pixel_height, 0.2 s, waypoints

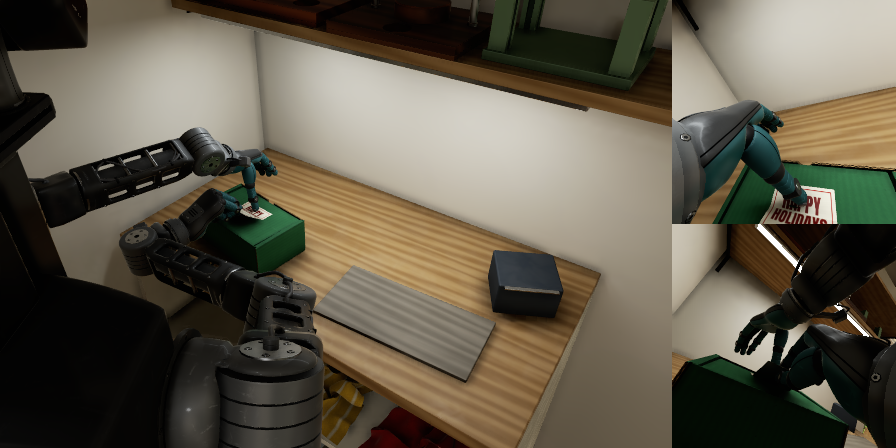R -215 670 952, 59 54 60, 46 -84 29, 0, tips 17 43 124, 19 53 125, 6 45 63, -10 43 56. L -166 672 1043, 30 95 12, -23 19 -95, 96, tips 15 13 123, 22 -106 124, 5 -106 126, -12 -107 122. Base. Camera 778, 0 60 80, 100 0 0

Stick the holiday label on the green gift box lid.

R236209108500500500500t504514494i501486494m500500500r500499500 L263190099t500500500i500500500m500500499r500501499 B500500500
